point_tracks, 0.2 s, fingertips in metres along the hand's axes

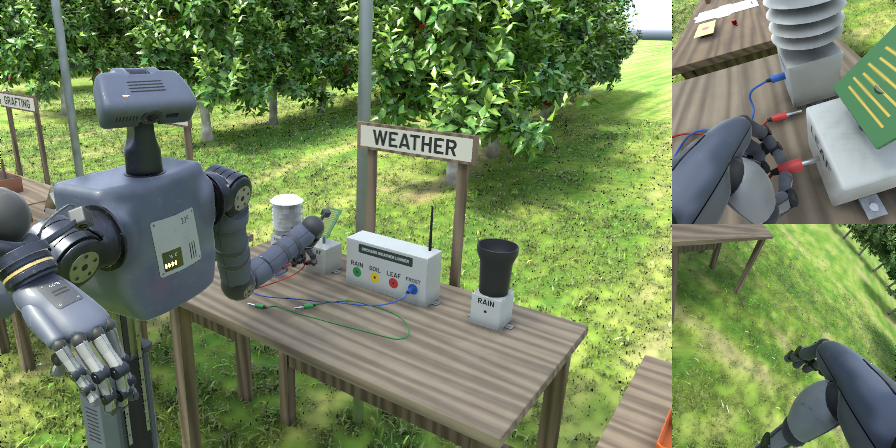R -295 189 708, 0 95 32, 89 15 -43, 96, tips 15 -12 123, 21 106 124, 4 106 125, -13 107 122, -28 104 102. L -96 140 1973, 29 77 57, 83 10 -55, 2, tips 17 -34 107, 19 -58 108, 7 -45 64, -10 -43 57, -21 -42 52. Base. Camera 807, 0 -95 -32
0: (77.5, 289.0, 0.670)
1: (58.2, 367.0, 0.733)
2: (126.3, 392.5, 0.683)
3 thumb: (0.015, -0.012, 0.123)
4 index: (0.021, 0.106, 0.124)
5 middle: (0.004, 0.106, 0.125)
6 ring: (-0.013, 0.107, 0.122)
7 little: (-0.028, 0.104, 0.102)
10: (294.9, 237.6, 1.904)
11: (309.2, 264.8, 1.967)
12: (303.9, 264.0, 1.979)
13 thumb: (0.017, -0.034, 0.107)
14 index: (0.019, -0.058, 0.108)
15 middle: (0.007, -0.045, 0.064)
16 ring: (-0.010, -0.043, 0.057)
17 little: (-0.021, -0.042, 0.052)
base: (0.000, 0.000, 0.000)

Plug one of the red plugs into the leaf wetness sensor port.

0: (77.5, 288.9, 0.670)
1: (58.2, 366.9, 0.733)
2: (126.4, 392.4, 0.683)
10: (295.9, 237.6, 1.906)
11: (309.9, 264.7, 1.969)
12: (305.1, 263.9, 1.980)
13 thumb: (0.018, -0.046, 0.101)
14 index: (0.021, -0.046, 0.101)
15 middle: (0.007, -0.045, 0.065)
17 little: (-0.021, -0.041, 0.052)
base: (0.000, 0.000, -0.001)
